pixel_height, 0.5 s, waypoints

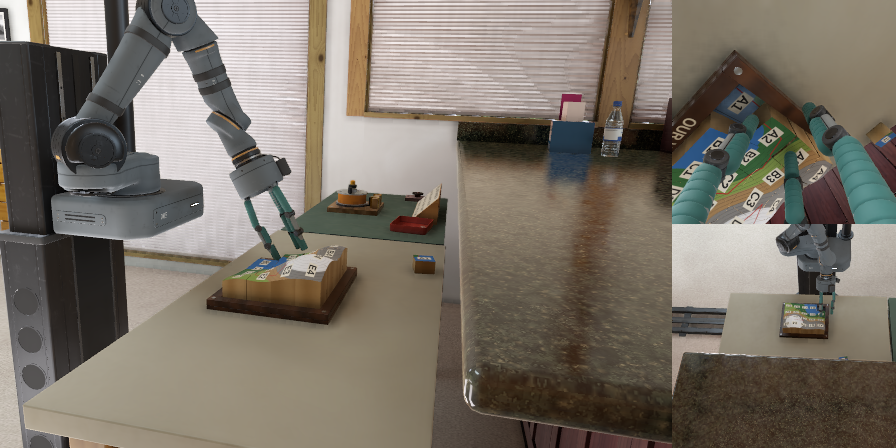R -84 304 1060, 47 88 -10, 22 -1 97, 60. Base. Camera 361, 1 23 97, 100 -4 0

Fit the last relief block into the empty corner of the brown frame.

R296227098497494502500 B500500500
